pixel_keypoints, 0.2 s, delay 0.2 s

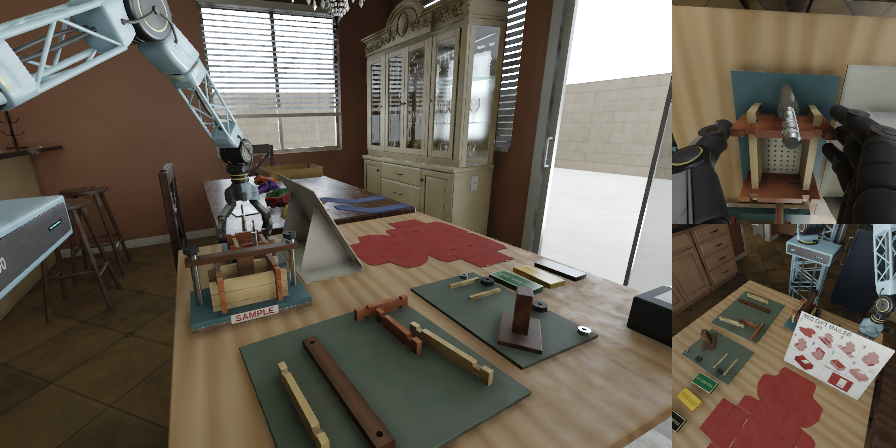R -318 25 1193, 4 95 30, 92 -15 36, 139, tips 0 -82 176, 30 69 178, 0 80 177, -30 69 179. Base. Camera 439, -4 -96 -29

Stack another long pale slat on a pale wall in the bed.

R405450493384504492433494495t500494500i500512500m500508500r500513500 B500500500
